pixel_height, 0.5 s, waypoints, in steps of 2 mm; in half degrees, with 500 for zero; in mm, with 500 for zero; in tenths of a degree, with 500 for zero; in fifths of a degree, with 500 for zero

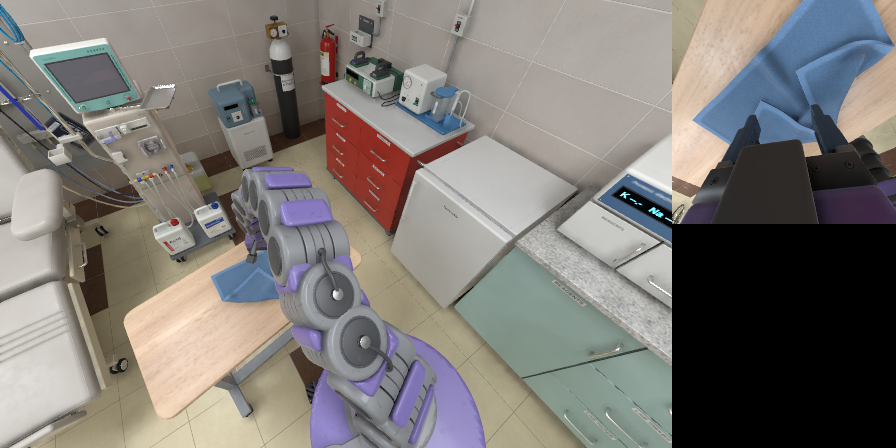R -246 800 476, -4 100 2, 100 4 7, 74. Base. Head -22 52. Camera 1749, 0 79 61, 100 0 0

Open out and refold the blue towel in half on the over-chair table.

R258244474500440495500 B500500500
